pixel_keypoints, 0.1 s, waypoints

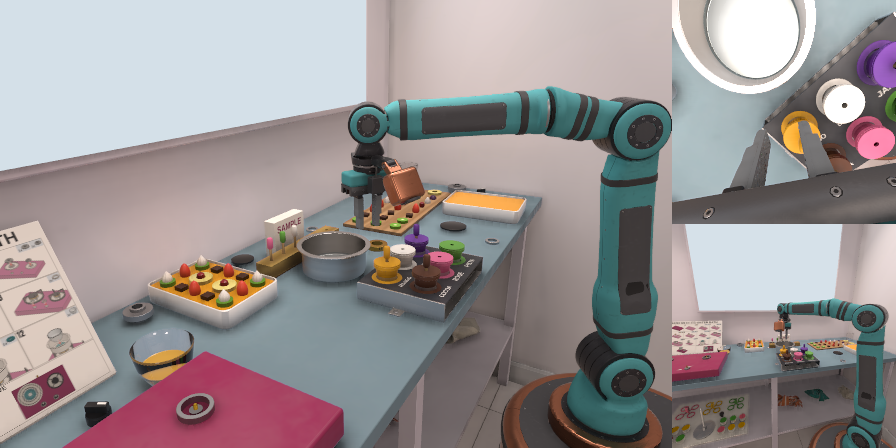R 73 -5 1081, 2 94 33, 88 -18 44, 32. Base. Camera 524, -2 -94 -33

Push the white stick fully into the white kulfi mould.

R498410558489485555510479556 B500500500
